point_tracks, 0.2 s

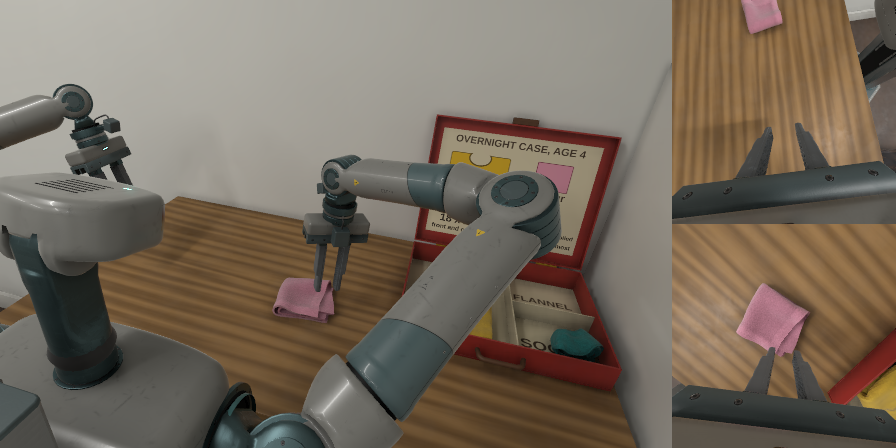R -19 132 937, -14 87 46, 95 -1 30, 32. L -486 -27 993, 27 89 37, -27 44 -86, 42. Base. Camera 651, 6 -88 -48
0: (333.7, 236.1, 0.881)
1: (314.7, 283.5, 0.929)
2: (337.5, 282.4, 0.945)
10: (103.1, 163.1, 0.949)
11: (118.0, 217.0, 0.967)
12: (136.1, 206.0, 1.020)
base: (0.000, 0.000, 0.000)

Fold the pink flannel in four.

0: (336.9, 235.3, 0.889)
1: (317.1, 280.8, 0.941)
2: (340.3, 282.4, 0.949)
10: (103.1, 163.1, 0.948)
11: (118.1, 217.0, 0.967)
12: (136.2, 206.0, 1.020)
